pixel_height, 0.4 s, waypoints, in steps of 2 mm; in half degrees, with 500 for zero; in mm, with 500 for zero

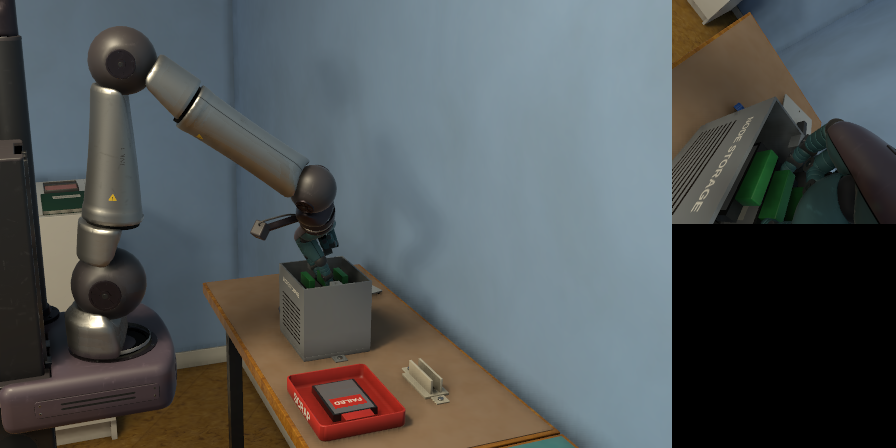R -18 523 1388, 32 94 13, -35 -1 94, 27, tips 13 18 124, 14 75 125, 7 45 63, -10 43 56, -22 42 50. Camera 1493, 0 29 96, 100 -1 0

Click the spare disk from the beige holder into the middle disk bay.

R322275485500499500498t500499500i500501500m500500501r500500500l500500500
